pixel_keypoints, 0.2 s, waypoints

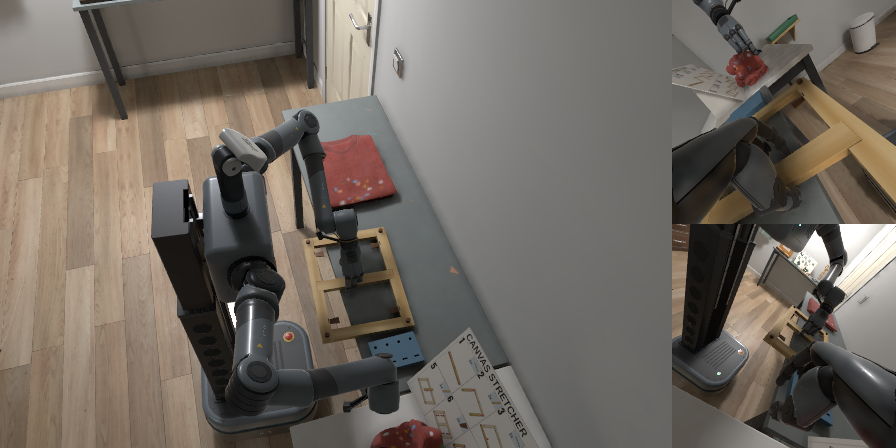R 74 445 1489, -2 60 80, -19 -78 59, 11, tips 17 27 124, 25 65 125, 6 44 75, -13 40 67. L 40 192 1811, -2 61 80, -27 -77 58, 29, tips 16 -15 123, 26 -77 125, 6 -44 72, -13 -40 65. Base. Camera 1575, 2 -61 -79

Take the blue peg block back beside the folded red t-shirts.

R528713500527744502524732498t500500500i500500500m500500500r500500500 L512554500509572502513594498t500500500i500500500m500500502r500500502 B500500500
